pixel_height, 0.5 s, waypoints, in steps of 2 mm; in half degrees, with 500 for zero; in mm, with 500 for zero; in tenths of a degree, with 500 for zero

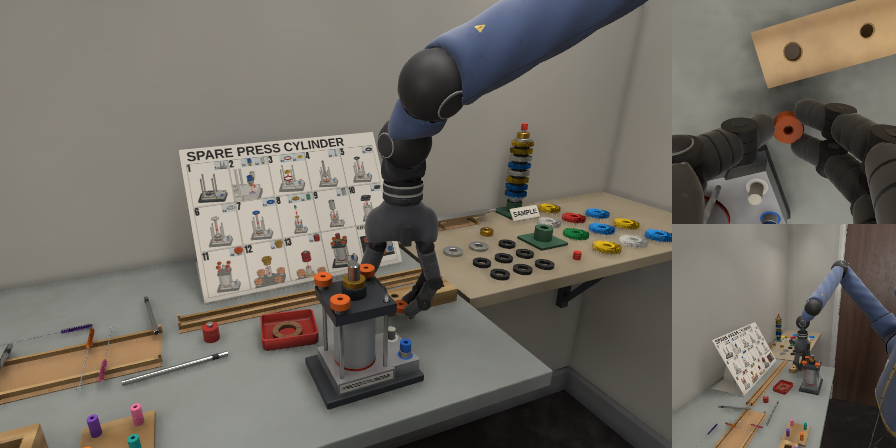R 95 384 626, 0 100 0, 100 0 2, 13, tips 0 -18 176, 15 18 178, -15 17 178. Base. Camera 1234, -1 36 93, 100 2 0

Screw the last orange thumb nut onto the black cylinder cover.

R399240483500502499487t500513495i500489496m500490496 B500500500
